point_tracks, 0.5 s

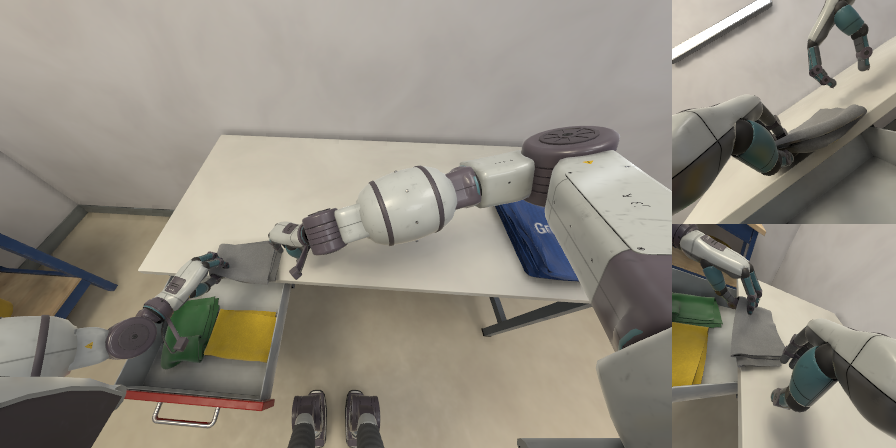R -138 89 680, -4 54 84, -81 -51 29, 50, tips 21 23 153, 30 93 155, 6 93 155. L -359 146 696, 18 3 98, -25 97 2, 6, tips 23 -46 153, 30 -73 154, 6 -72 155. Base. Head 0 55. Camera 1489, 0 -57 -82
0: (283.6, 232.6, 0.579)
1: (298.4, 258.9, 0.670)
2: (281.1, 246.2, 0.690)
3: (0.021, 0.023, 0.153)
4: (0.030, 0.093, 0.155)
5: (0.006, 0.093, 0.155)
10: (187.6, 278.3, 0.578)
11: (218.5, 273.9, 0.696)
12: (220.4, 265.9, 0.696)
13: (0.023, -0.046, 0.153)
14: (0.030, -0.073, 0.154)
15: (0.006, -0.072, 0.155)
base: (0.000, 0.000, 0.000)
head: (0.001, 0.959)

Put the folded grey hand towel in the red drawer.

0: (278.0, 248.2, 0.550)
1: (289.6, 271.5, 0.649)
2: (273.3, 248.5, 0.668)
3: (0.021, 0.015, 0.153)
4: (0.030, 0.101, 0.155)
5: (0.006, 0.101, 0.155)
10: (187.6, 278.4, 0.578)
11: (218.7, 273.1, 0.696)
12: (220.2, 266.9, 0.696)
13: (0.026, -0.080, 0.138)
14: (0.029, -0.051, 0.145)
15: (0.007, -0.058, 0.149)
